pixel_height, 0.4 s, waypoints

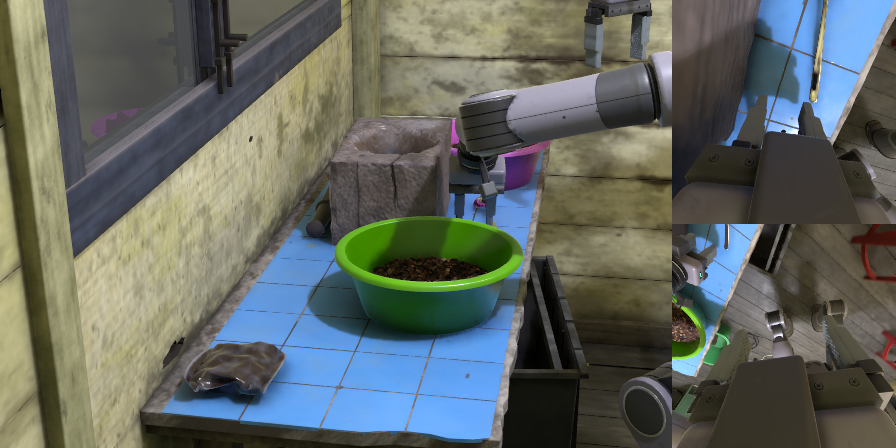R 462 415 1867, 0 100 0, 85 0 53, 94. L 229 703 1874, 1 94 33, 100 1 -8, 42. Camera 747, -1 35 94, 100 3 0

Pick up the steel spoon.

R615055332 L491201045500486500500
